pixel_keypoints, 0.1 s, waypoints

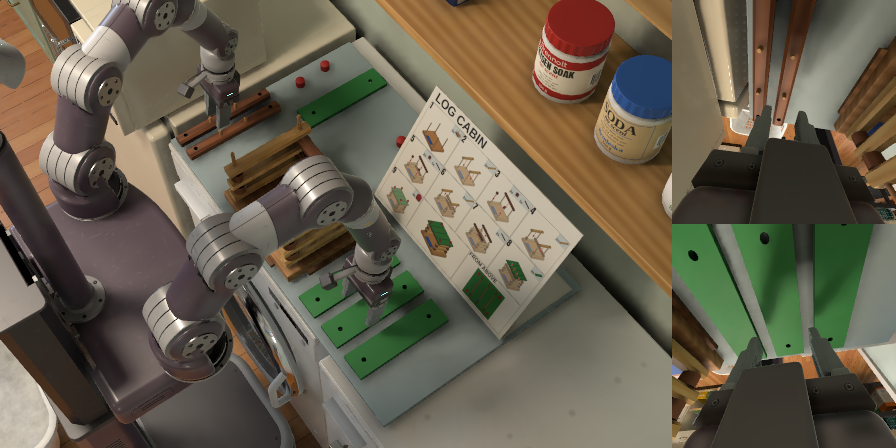R 49 158 1793, -11 59 80, 57 70 -43, 68. L -258 -238 1998, -11 59 80, 57 70 -44, 35. Base. Camera 1694, -3 -51 -86

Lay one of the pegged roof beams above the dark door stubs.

R533570500 L381292514387363514374338513 B500500500
